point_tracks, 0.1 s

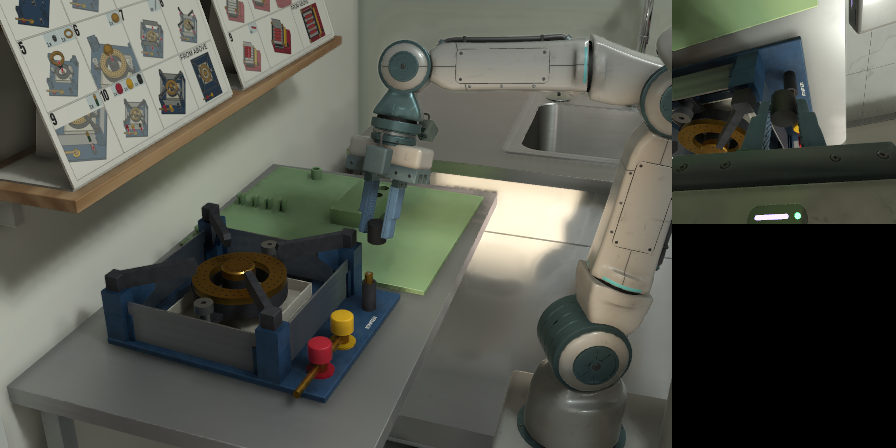R 58 4 1133, -17 97 16, 84 23 -50, 26. Base. Camera 623, -1 -90 -43
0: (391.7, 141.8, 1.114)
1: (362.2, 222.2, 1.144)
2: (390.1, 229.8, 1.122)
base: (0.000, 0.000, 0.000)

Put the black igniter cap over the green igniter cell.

0: (383.2, 159.2, 1.100)
1: (363.8, 243.6, 1.120)
2: (377.2, 246.4, 1.112)
